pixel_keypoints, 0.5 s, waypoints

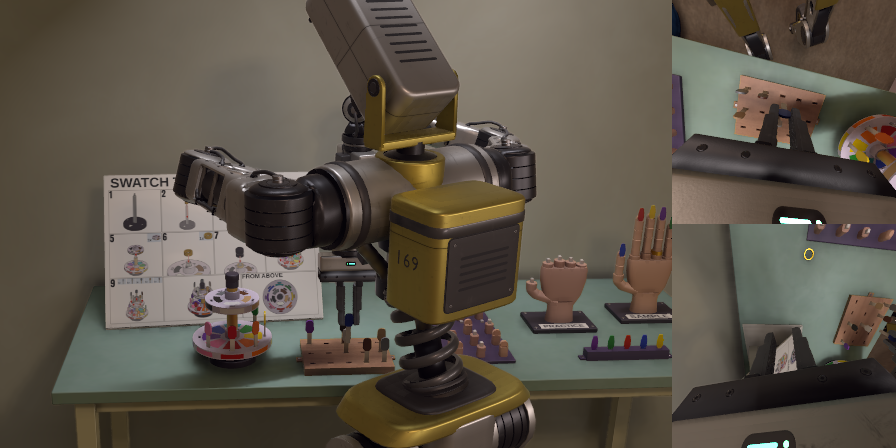R 43 -40 1889, -2 95 31, 41 29 -86, 24. L 23 174 1652, -1 99 14, -99 1 -11, 16. Base. Camera 774, 3 -95 -31

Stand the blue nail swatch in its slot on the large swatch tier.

R521387500 L483475531477569530492567533 B500500500
